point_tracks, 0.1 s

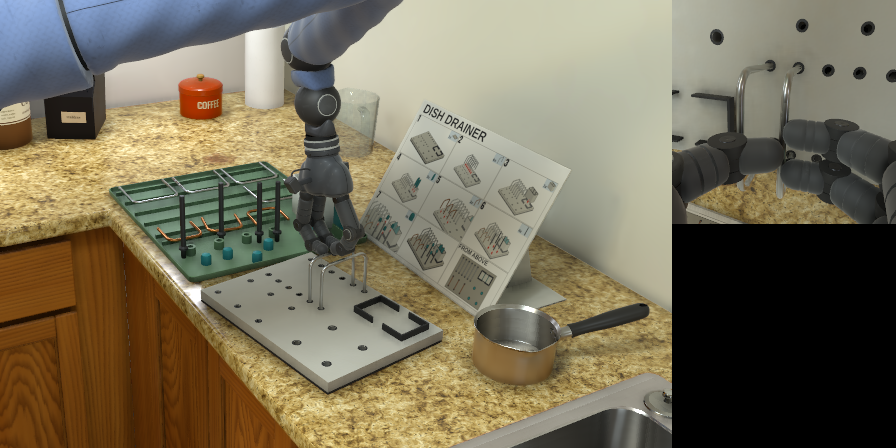R -5 51 1621, 9 95 29, -65 -16 75, 0, tips 0 -12 157, 15 9 159, -15 9 159. Base. Camera 839, 4 -90 -43
0: (325.1, 185.5, 1.586)
1: (335.6, 253.3, 1.613)
2: (328.2, 251.2, 1.628)
3: (0.000, -0.012, 0.157)
4: (0.015, 0.009, 0.159)
5: (-0.015, 0.009, 0.159)
base: (0.000, 0.000, 0.000)

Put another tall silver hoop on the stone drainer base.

0: (325.9, 188.9, 1.587)
1: (335.9, 256.6, 1.614)
2: (328.4, 254.4, 1.629)
3: (0.000, -0.006, 0.155)
4: (0.015, 0.005, 0.158)
5: (-0.015, 0.004, 0.157)
